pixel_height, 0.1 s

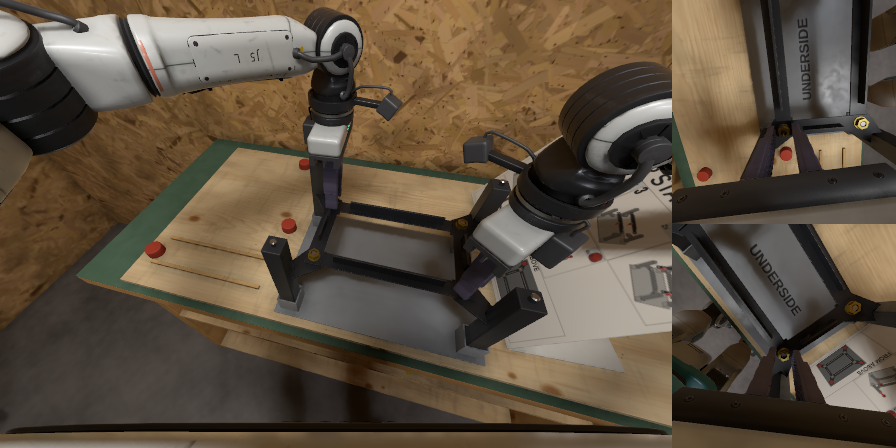R 209 346 171, 0 100 0, 85 0 53, 27. L -5 346 363, 0 100 0, -20 0 -98, 27. Base. Head 0 50. Camera 504, 0 77 64, 100 0 0

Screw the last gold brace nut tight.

R471282158500443500500 L333195158500443500500 B500500500
